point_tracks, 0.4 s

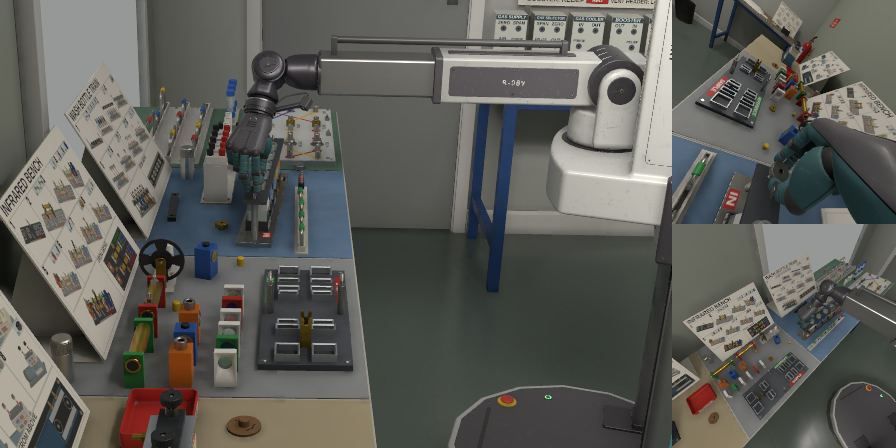R -160 -80 2060, -4 92 38, -29 36 -89, 19, tips 15 29 122, 24 63 123, 6 63 123, -8 29 64, -17 31 57. Base. Camera 849, 3 -92 -38
0: (254.7, 124.6, 2.014)
1: (257.8, 179.4, 2.078)
2: (250.7, 185.8, 2.042)
3: (0.015, 0.029, 0.122)
4: (0.024, 0.063, 0.123)
5: (0.006, 0.063, 0.123)
6: (-0.008, 0.029, 0.064)
7: (-0.017, 0.031, 0.057)
base: (0.000, 0.000, 0.000)

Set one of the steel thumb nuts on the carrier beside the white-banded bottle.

0: (254.6, 129.7, 2.018)
1: (256.4, 185.5, 2.074)
2: (252.3, 189.5, 2.053)
3: (0.016, 0.037, 0.119)
4: (0.023, 0.058, 0.122)
5: (0.006, 0.059, 0.122)
6: (-0.008, 0.029, 0.063)
7: (-0.016, 0.031, 0.058)
